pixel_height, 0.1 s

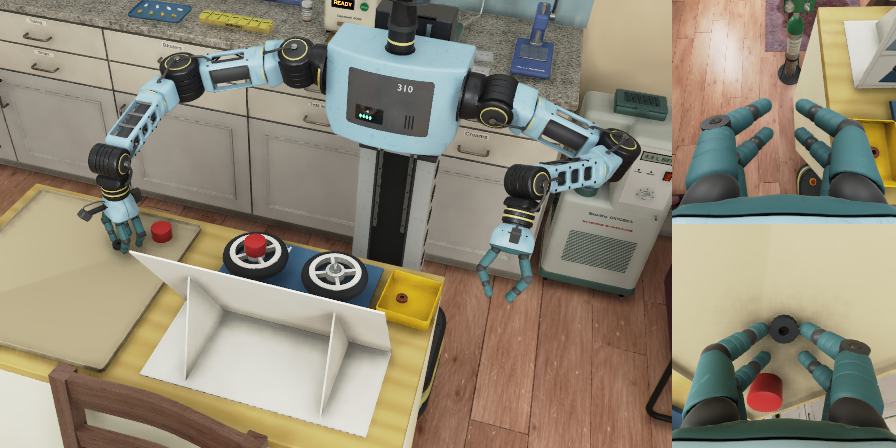R -440 1093 1219, 0 100 0, -66 0 75, 31, tips 19 -23 131, 19 24 131, -19 24 131, -19 -24 131. L 357 971 962, -21 76 -61, -95 0 32, 24, tips 19 20 130, 19 -21 131, -19 -20 131, -19 20 131. Base. Camera 1112, 3 64 76, 100 -4 0

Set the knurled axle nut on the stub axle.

R125238019500500500491t500506500i500495500m500494500r500506500 L499291142500500500501i500499500m500500500r500501500 B500500500
